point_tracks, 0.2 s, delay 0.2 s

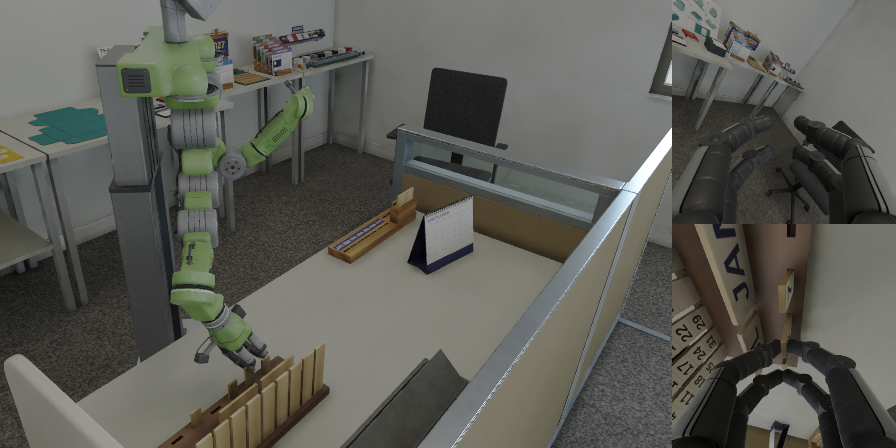R -185 300 1221, 36 69 62, -78 -13 61, 1, tips 18 -7 147, 18 9 147, -18 4 146, -18 -7 146. L -133 -490 2128, -4 -35 94, 83 -54 -16, 20, tips 19 18 147, 18 -18 147, -18 -18 147, -18 18 147. Base. Camera 939, 4 -87 -48
0: (225.1, 327.2, 1.146)
1: (254.8, 359.8, 1.214)
2: (248.4, 357.2, 1.227)
3: (0.018, -0.007, 0.147)
4: (0.018, 0.009, 0.147)
5: (-0.018, 0.004, 0.146)
6: (-0.018, -0.007, 0.146)
10: (299.8, 100.5, 2.015)
11: (304.7, 93.2, 2.124)
12: (296.2, 99.1, 2.131)
13: (0.019, 0.018, 0.147)
14: (0.018, -0.018, 0.147)
15: (-0.018, -0.018, 0.147)
16: (-0.018, 0.018, 0.147)
base: (0.000, 0.000, 0.000)

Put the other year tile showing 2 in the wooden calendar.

0: (235.1, 302.5, 1.139)
1: (264.3, 336.6, 1.207)
2: (257.9, 334.3, 1.219)
3: (0.018, 0.007, 0.141)
4: (0.018, -0.012, 0.137)
5: (-0.018, -0.014, 0.137)
6: (-0.018, 0.010, 0.138)
14: (0.018, -0.018, 0.146)
16: (-0.018, 0.019, 0.147)
